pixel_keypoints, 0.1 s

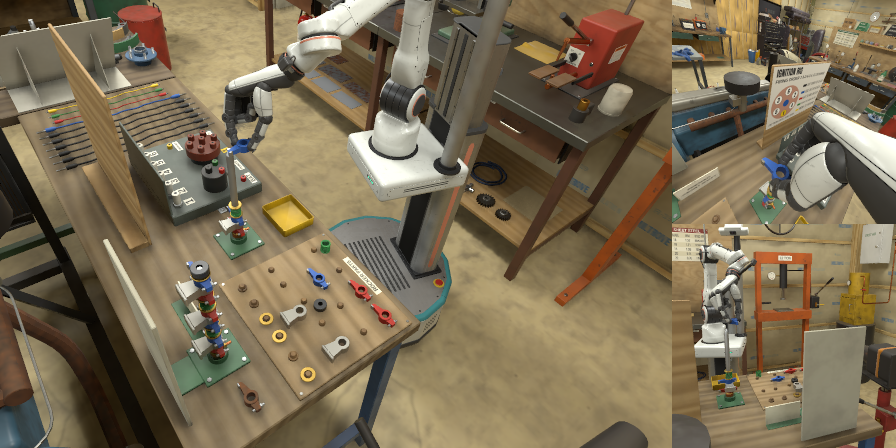R -219 -196 1064, -22 89 40, -91 -33 24, 12, tips 21 42 177, 22 87 178, 10 63 89, -14 60 79, -31 59 72. Base. Camera 983, 8 -70 -71

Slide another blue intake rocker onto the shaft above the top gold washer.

R400294509398372508390368505t501512497i502487497m500500500r500500500l501500500 B500500500
